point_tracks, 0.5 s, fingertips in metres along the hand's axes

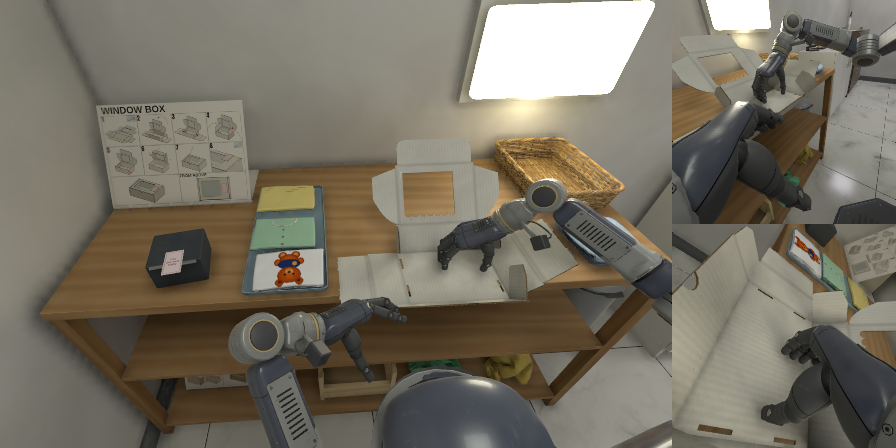R 308 100 801, 1 75 66, -99 -8 11, 75, tips 15 1 124, 21 91 126, 4 91 125, -12 92 121, -27 94 108. L 87 216 596, 66 65 38, -53 76 -39, 96, tips 15 12 123, 21 -105 125, 4 -106 125, -13 -107 122, -28 -102 104. Base. Camera 1400, -2 -76 -65
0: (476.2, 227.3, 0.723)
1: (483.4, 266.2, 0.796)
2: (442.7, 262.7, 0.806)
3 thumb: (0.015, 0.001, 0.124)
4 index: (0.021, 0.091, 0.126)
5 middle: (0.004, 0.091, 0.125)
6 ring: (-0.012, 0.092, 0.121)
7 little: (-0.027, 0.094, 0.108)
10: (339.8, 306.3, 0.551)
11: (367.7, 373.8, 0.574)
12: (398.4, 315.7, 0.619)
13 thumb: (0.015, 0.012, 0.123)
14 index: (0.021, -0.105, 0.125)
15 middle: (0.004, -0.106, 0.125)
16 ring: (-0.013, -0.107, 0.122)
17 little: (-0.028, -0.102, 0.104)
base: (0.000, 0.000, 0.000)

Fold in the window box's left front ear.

0: (474.9, 231.7, 0.732)
1: (479.4, 269.7, 0.805)
2: (445.5, 266.9, 0.814)
3 thumb: (0.015, 0.006, 0.124)
4 index: (0.021, 0.089, 0.126)
7 little: (-0.028, 0.093, 0.107)
10: (334.3, 305.0, 0.609)
11: (359.4, 367.1, 0.630)
12: (388.7, 314.8, 0.675)
13 thumb: (0.015, 0.013, 0.123)
17 little: (-0.028, -0.104, 0.102)
